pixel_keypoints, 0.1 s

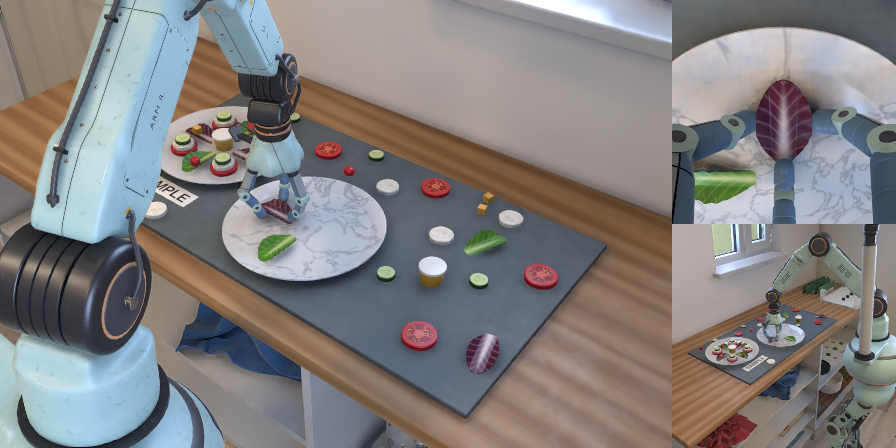R -98 -30 1306, 2 78 63, 93 -24 27, 46, tips 0 -31 146, 28 16 146, -25 15 145. Base. Camera 829, -2 -78 -63

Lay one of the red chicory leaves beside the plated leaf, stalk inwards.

R438386500425479500460466499t500501500i499499500m500500500 B500500500
